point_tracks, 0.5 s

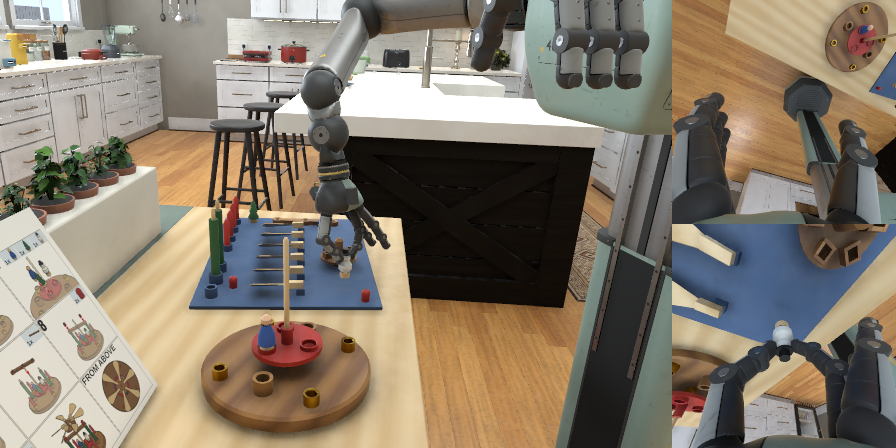R 18 57 1052, 14 97 19, 80 -22 56, 12, tips 0 -16 144, 23 87 141, 0 14 146, -23 85 142. L 153 -129 419, -3 94 34, -27 -33 90, 126, tips 0 76 145, 23 -74 147, 0 -74 147, -23 -74 147. Base. Camera 493, 3 -94 -34
0: (335.8, 192.0, 1.029)
1: (337.7, 254.5, 1.043)
2: (350.7, 250.3, 1.061)
3: (0.000, -0.016, 0.144)
4: (0.023, 0.087, 0.141)
5: (0.000, 0.014, 0.146)
6: (-0.023, 0.085, 0.142)
10: (558.6, -121.9, 0.379)
11: (483.4, 52.3, 0.485)
12: (598.9, 62.6, 0.353)
13: (0.000, 0.076, 0.145)
14: (0.023, -0.074, 0.147)
15: (0.000, -0.074, 0.147)
16: (-0.023, -0.074, 0.147)
base: (0.000, 0.000, 0.000)

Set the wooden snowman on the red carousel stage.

0: (314.6, 189.4, 0.920)
1: (317.6, 258.7, 0.936)
2: (327.7, 256.4, 0.945)
3: (0.000, 0.005, 0.133)
4: (0.023, 0.088, 0.140)
5: (0.000, -0.020, 0.126)
6: (-0.023, 0.080, 0.144)
10: (558.8, -121.6, 0.378)
11: (483.2, 52.8, 0.484)
12: (598.9, 63.5, 0.352)
